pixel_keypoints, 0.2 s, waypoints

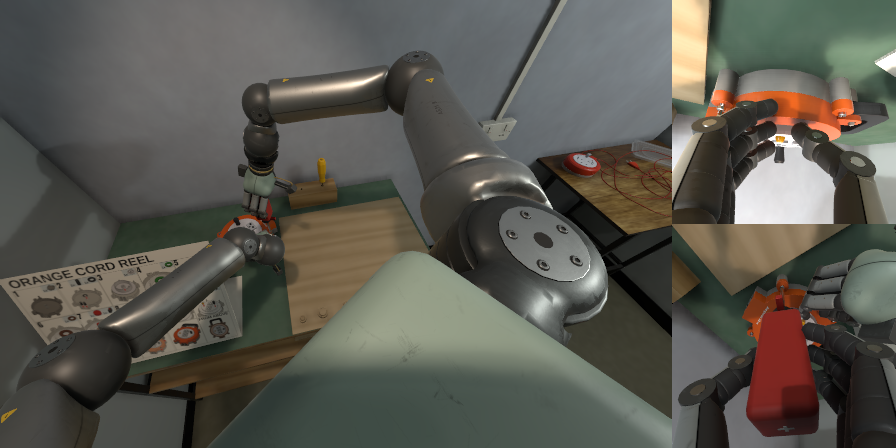R -222 -58 720, -26 55 80, -19 78 -60, 36, tips 0 -27 144, 23 25 145, 0 27 146, -23 19 146. L -263 71 793, -44 4 90, -77 51 -39, 13, tips 0 16 145, 23 -15 147, 0 -15 147, -23 -15 147. Base. Head -46 52. Camera 1539, 0 -62 -79

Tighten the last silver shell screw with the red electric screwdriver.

R426430509428464502423479514t500532486i500479493m500480494r500492498 L425537511413539508425529513t500505503i500499500m500499500r500499500 B500500500
